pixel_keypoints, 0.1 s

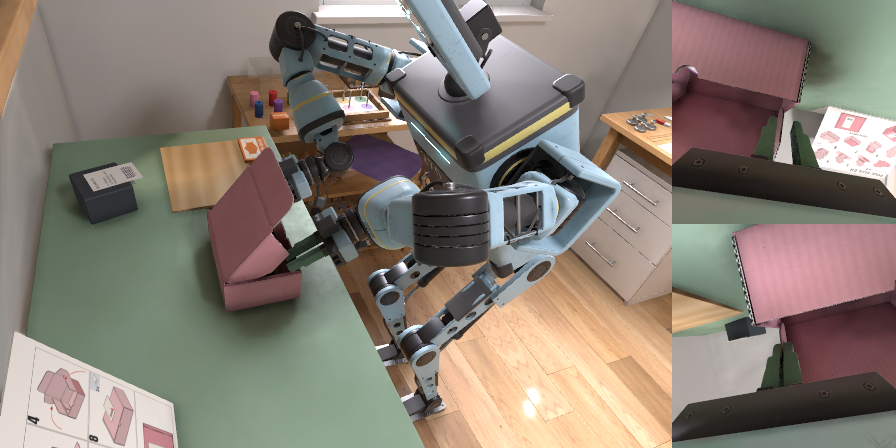R -186 -67 1041, -92 39 -7, 32 63 -70, 2. L -87 71 902, -87 49 2, 34 65 -68, 20. Base. Camera 760, 10 -75 -65

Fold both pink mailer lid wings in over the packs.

R466425500417452498419458503 L513499490467561504460540503 B500500500
